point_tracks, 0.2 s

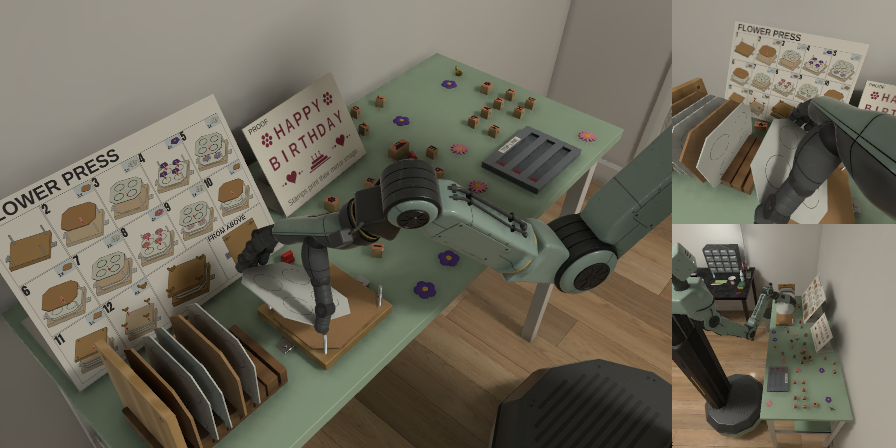R -81 104 905, -32 87 38, -71 -49 51, 115, tips 20 -27 139, 28 138 142, 5 138 143, -16 139 137. Base. Camera 823, -1 -72 -69
0: (304.6, 222.9, 0.859)
1: (311.9, 320.0, 0.871)
2: (250.3, 269.8, 0.939)
3: (0.020, -0.027, 0.139)
4: (0.028, 0.138, 0.142)
5: (0.005, 0.138, 0.143)
6: (-0.016, 0.139, 0.137)
base: (0.000, 0.000, 0.000)

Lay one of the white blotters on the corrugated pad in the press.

0: (302.8, 226.4, 0.861)
1: (320.2, 319.0, 0.887)
2: (258.4, 270.4, 0.955)
3: (0.018, -0.025, 0.140)
4: (0.027, 0.128, 0.146)
5: (0.005, 0.133, 0.144)
